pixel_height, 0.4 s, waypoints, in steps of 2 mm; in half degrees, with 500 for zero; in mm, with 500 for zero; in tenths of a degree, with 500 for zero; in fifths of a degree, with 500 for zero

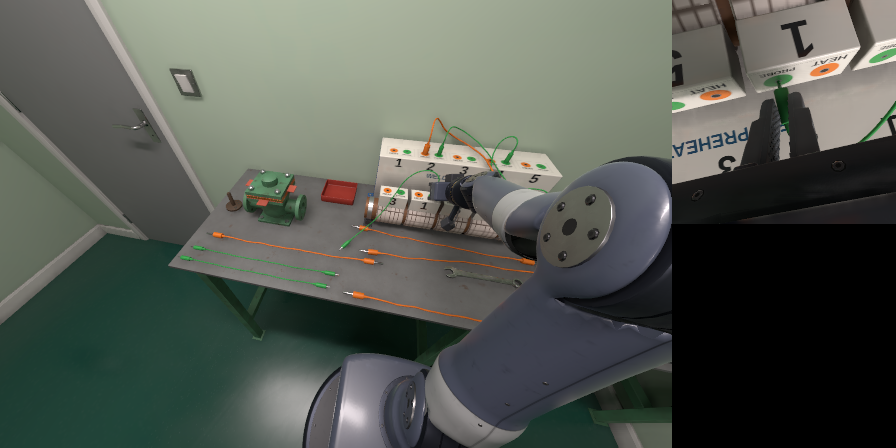R 304 435 522, 2 63 77, -100 -1 3, 11. Base. Head 12 48. Camera 1453, 0 74 67, 100 0 0

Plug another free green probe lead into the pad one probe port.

R434195500500500500489 B500500500
